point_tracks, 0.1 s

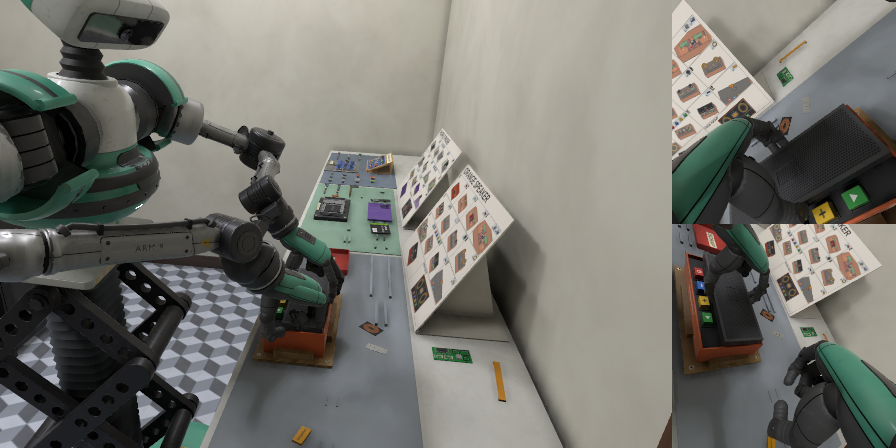R -68 170 692, -6 93 37, 76 -20 61, 10, tips 18 29 107, 18 64 108, 6 44 74, -10 41 66, -21 39 60. L -52 139 907, -6 92 39, -100 -9 5, 69, tips 15 -4 125, 24 -88 125, 6 -88 125, -10 -42 56, -22 -42 51. Base. Camera 1347, 5 -93 -37
0: (291.9, 264.3, 0.647)
1: (282.3, 337.7, 0.683)
2: (298.2, 330.8, 0.701)
3: (0.018, 0.029, 0.107)
4: (0.018, 0.064, 0.108)
5: (0.006, 0.044, 0.074)
6: (-0.010, 0.041, 0.066)
7: (-0.021, 0.039, 0.060)
10: (311.9, 237.9, 0.860)
11: (287.3, 290.0, 0.909)
12: (331.4, 294.2, 0.905)
13: (0.015, -0.004, 0.125)
14: (0.024, -0.088, 0.125)
15: (0.006, -0.088, 0.125)
16: (-0.010, -0.042, 0.056)
17: (-0.022, -0.042, 0.051)
base: (0.000, 0.000, 0.000)

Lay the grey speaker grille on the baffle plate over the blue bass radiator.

0: (291.9, 264.3, 0.647)
1: (282.2, 337.7, 0.683)
2: (298.3, 330.8, 0.701)
3: (0.018, 0.030, 0.107)
4: (0.018, 0.063, 0.107)
10: (312.4, 239.5, 0.861)
11: (291.4, 291.8, 0.910)
12: (328.2, 295.3, 0.906)
13: (0.016, -0.019, 0.125)
14: (0.023, -0.080, 0.126)
15: (0.006, -0.081, 0.125)
16: (-0.011, -0.042, 0.056)
17: (-0.021, -0.042, 0.051)
